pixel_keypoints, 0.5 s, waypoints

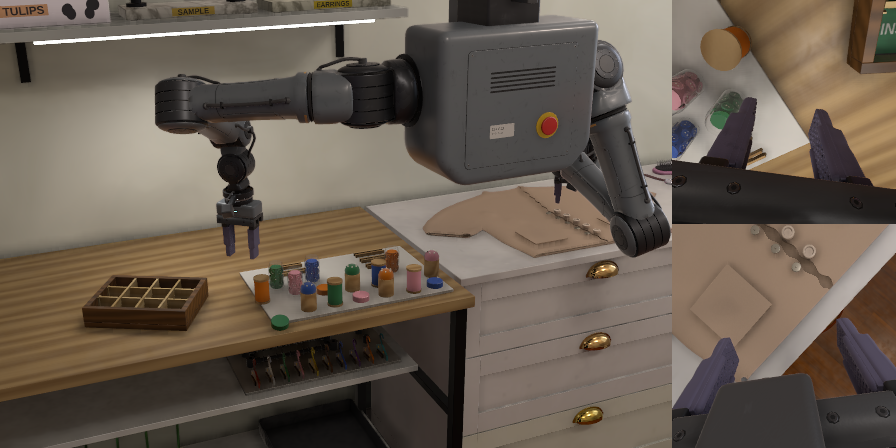R 619 -66 2056, 17 66 73, 95 8 -29, 94. L -218 63 1878, 2 93 36, -94 -11 33, 50. Camera 812, -2 -94 -35

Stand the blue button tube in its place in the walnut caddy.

R743409500718457500764462500 L473459524463526527486535519
